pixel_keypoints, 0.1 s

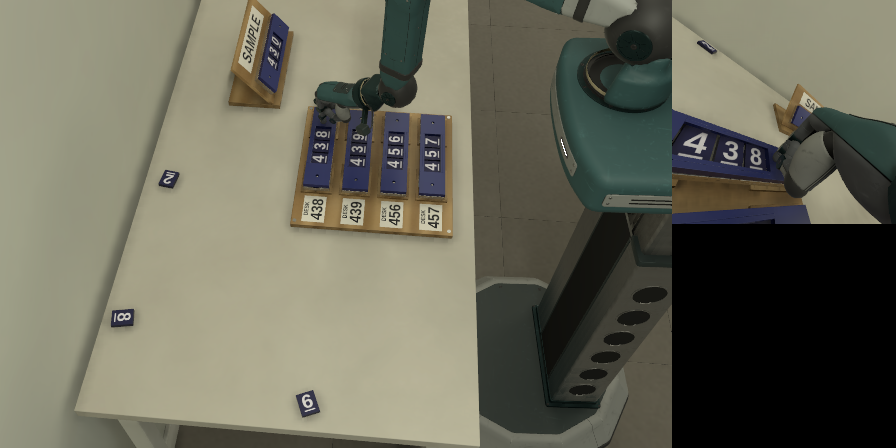R -25 -231 1595, -22 44 87, -80 -59 9, 0, tips 21 44 80, 17 47 124, 6 44 74. Base. Camera 1989, 0 -58 -81

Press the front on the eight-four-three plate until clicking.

R500300506492352505485344505t500500500i500500500m500500500 B500500500
